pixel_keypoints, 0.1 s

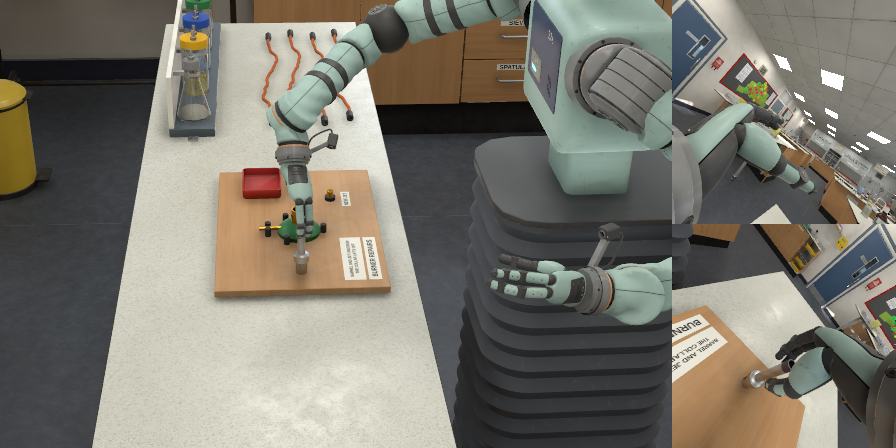R -61 5 2025, -3 87 49, 11 49 -86, 29, tips 13 19 104, 20 60 105, 6 60 105. L 217 58 1464, -95 -25 19, 24 -20 95, 81, tips 13 10 103, 18 -89 104, 3 -89 105. Base. Camera 1145, 1 -86 -51

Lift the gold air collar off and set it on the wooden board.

R466393495465472496467493494t500499500i500501500m500501500 L754601500 B500500500
